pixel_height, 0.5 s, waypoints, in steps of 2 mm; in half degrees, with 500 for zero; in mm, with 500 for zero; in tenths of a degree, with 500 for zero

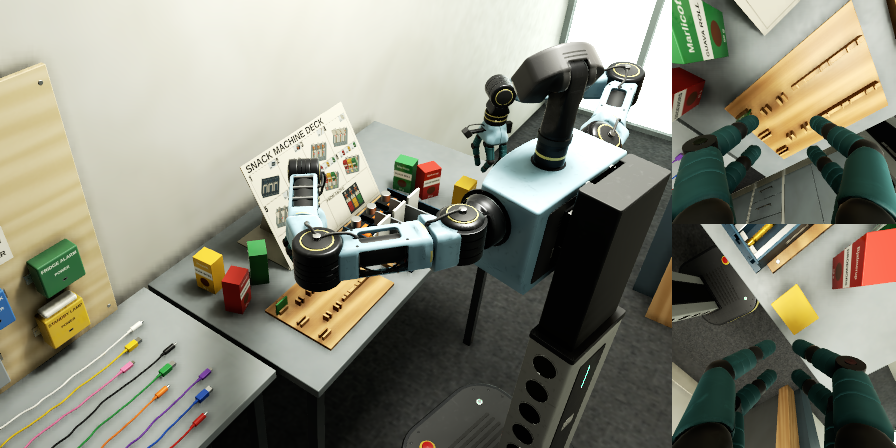R 424 983 1488, 0 100 0, -32 0 95, 16, tips 18 -16 131, 19 16 131, -19 16 131, -19 -16 131. L -53 1021 1137, 5 99 -16, 97 0 26, 51, tips 19 34 131, 19 -34 131, -19 -34 131, -19 34 131. Base. Camera 1948, 0 63 78, 100 -1 0

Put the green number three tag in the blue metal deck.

R486163482501499500501t500499500i500499500m500500500r500499500 L275279447500431501501t500499500i500500500m500500500r500501500 B500500500
